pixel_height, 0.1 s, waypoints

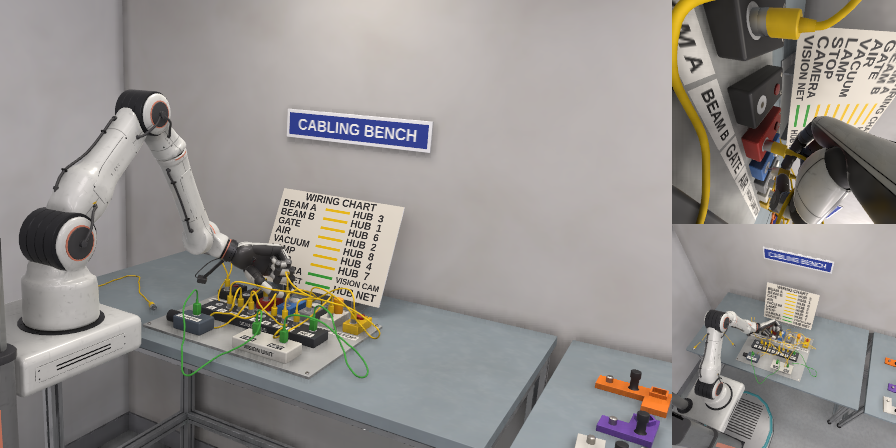R -95 606 1724, 71 48 -51, 57 4 82, 0, tips 25 51 154, 26 80 157, 9 64 89, -15 62 79, -32 59 72. Base. Camera 671, 1 22 97, 100 -6 0

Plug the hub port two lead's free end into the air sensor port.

R289297057501500499499t501511495i502489494m500500500r500500499l501500499 B500500500
